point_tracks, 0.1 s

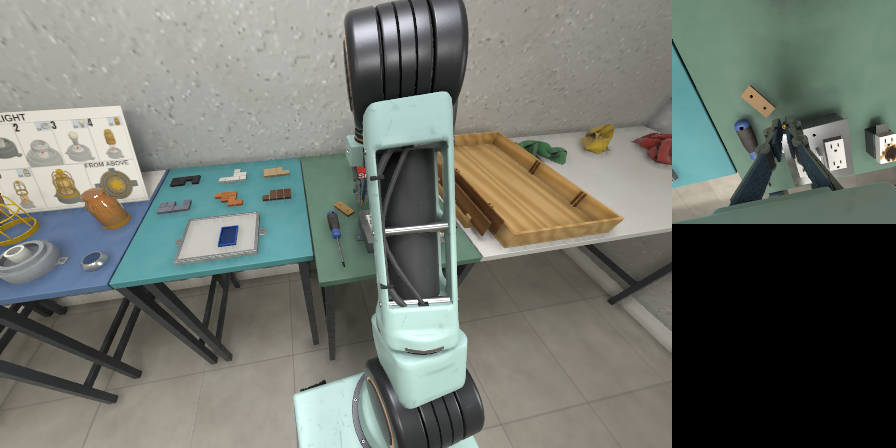R 78 -85 734, 0 70 72, 99 -12 12, 8. Base. Camera 549, 0 -70 -71
0: (364.0, 159.7, 0.648)
1: (356.2, 195.3, 0.733)
2: (365.2, 194.3, 0.736)
base: (0.000, 0.000, 0.000)

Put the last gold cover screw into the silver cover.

0: (380.4, 160.3, 0.627)
1: (371.8, 196.8, 0.712)
2: (378.4, 196.0, 0.714)
